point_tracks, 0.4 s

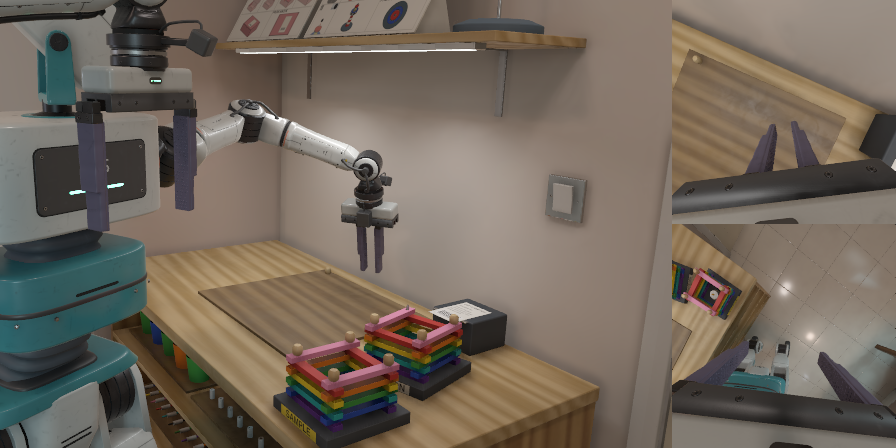R -229 -18 781, -3 97 23, -49 18 -85, 128. L 87 103 1597, 5 92 40, 92 11 -38, 27. Base. Camera 572, 3 -97 -23
0: (140.1, 107.0, 0.753)
1: (186.0, 199.0, 0.844)
2: (94.2, 219.4, 0.718)
10: (368.9, 220.0, 1.549)
11: (379.4, 266.2, 1.588)
12: (361.4, 263.5, 1.606)
base: (0.000, 0.000, 0.000)

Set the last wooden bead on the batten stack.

0: (140.2, 107.0, 0.753)
1: (186.1, 199.1, 0.844)
2: (94.3, 219.4, 0.717)
10: (349.9, 219.7, 1.639)
11: (361.8, 262.5, 1.681)
12: (345.4, 259.8, 1.702)
